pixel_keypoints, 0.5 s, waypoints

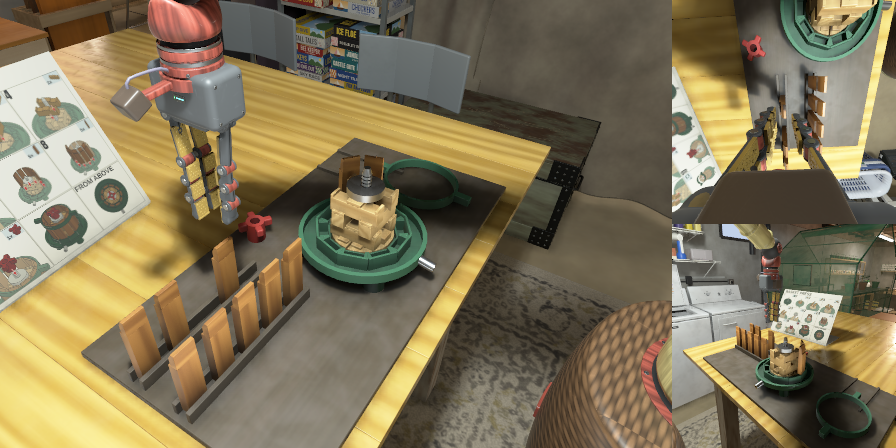R -150 -27 607, -2 77 63, 84 36 -41, 25. Camera 558, 2 -78 -63

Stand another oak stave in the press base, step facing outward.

R372401562372508553397526555
